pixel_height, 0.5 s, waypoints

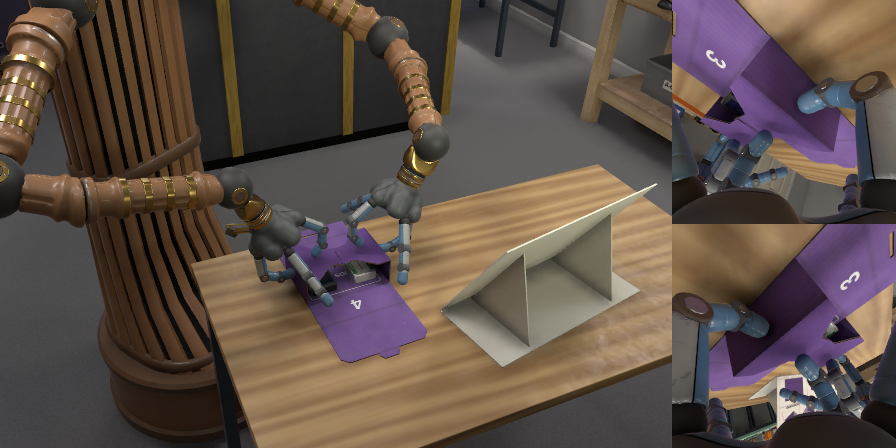R -71 948 1156, 47 86 21, 78 -52 35, 49, tips 0 -36 164, 146 0 158, 0 33 163, -146 0 158. L 72 951 1220, -47 86 -21, 78 51 35, 47, tips 0 34 166, 146 0 157, 0 -33 163, -146 0 157. Base. Camera 1010, 0 59 81, 100 0 0

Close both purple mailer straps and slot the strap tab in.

R298258062500534499484t500508497i500500500m500500500r501500499 L364254058501534500485t500495499i499500501m500499501r501500500 B500500500
